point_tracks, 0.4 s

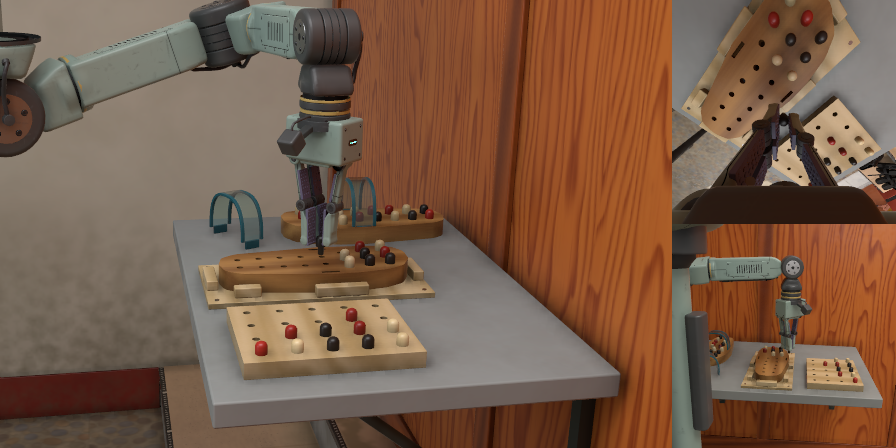R -18 8 1259, -3 96 28, 83 18 -52, 11. Camera 465, 3 -96 -29
0: (323.3, 137.3, 1.226)
1: (311.1, 227.1, 1.268)
2: (331.1, 231.5, 1.251)

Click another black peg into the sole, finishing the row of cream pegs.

0: (340.4, 131.2, 1.302)
1: (331.5, 216.7, 1.341)
2: (343.9, 219.3, 1.330)
